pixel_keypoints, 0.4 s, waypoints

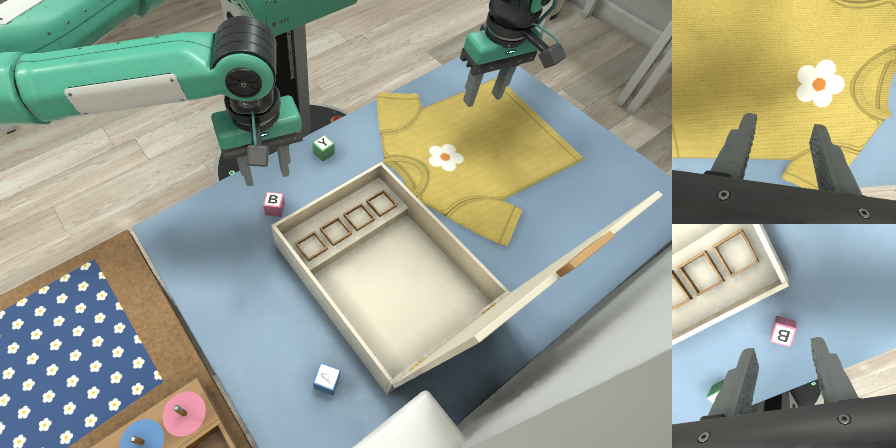R -107 -80 710, -1 53 85, -94 28 -18, 46. L 260 -228 818, -1 53 85, -94 28 -18, 46. Camera 1474, 1 -53 -85

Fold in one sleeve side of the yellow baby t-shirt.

R511316535529404520488398541 L701222514657306522695310503
